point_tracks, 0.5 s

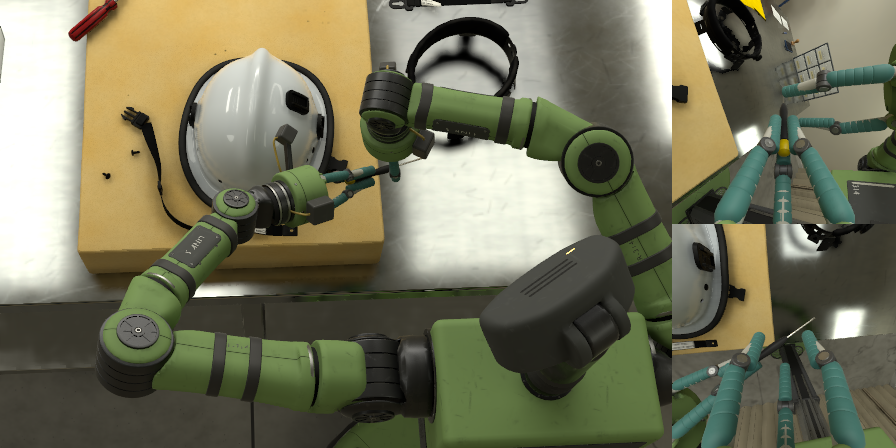R 88 -103 1585, 9 26 96, 83 -56 7, 50. L 44 -74 1590, 83 -28 48, 29 -53 -80, 9. Camera 2586, 4 -38 -92
0: (389.3, 127.7, 1.470)
1: (373.9, 167.9, 1.583)
2: (411.7, 142.4, 1.588)
10: (297.5, 195.4, 1.532)
11: (367.1, 169.3, 1.579)
12: (361.0, 180.1, 1.602)

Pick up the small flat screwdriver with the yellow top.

0: (398.7, 128.9, 1.487)
1: (371.1, 170.6, 1.593)
2: (391.3, 132.6, 1.611)
10: (252.2, 224.1, 1.521)
11: (321.8, 186.0, 1.553)
12: (322.3, 195.3, 1.568)
